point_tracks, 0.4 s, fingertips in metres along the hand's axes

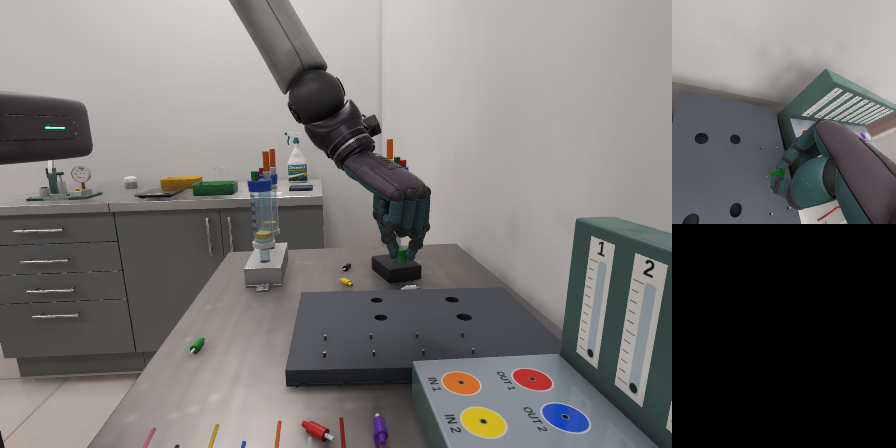R 90 34 527, 7 98 20, 82 6 -57, 0, tips 15 36 124, 16 57 125, 7 44 64, -10 41 57, -22 41 52. Base. Camera 290, -3 -97 -23
0: (398.0, 158.3, 0.504)
1: (394.9, 247.7, 0.533)
2: (408.5, 249.0, 0.522)
3 thumb: (0.015, 0.036, 0.124)
4 index: (0.016, 0.057, 0.125)
5 middle: (0.007, 0.044, 0.064)
6 ring: (-0.010, 0.041, 0.057)
7 little: (-0.022, 0.041, 0.052)
base: (0.000, 0.000, 0.000)

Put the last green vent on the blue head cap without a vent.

0: (346.7, 109.7, 0.567)
1: (345.5, 192.1, 0.596)
2: (357.5, 192.1, 0.586)
3 thumb: (0.017, 0.051, 0.119)
4 index: (0.019, 0.043, 0.120)
5 middle: (0.007, 0.045, 0.063)
6 ring: (-0.010, 0.043, 0.055)
7 little: (-0.022, 0.042, 0.051)
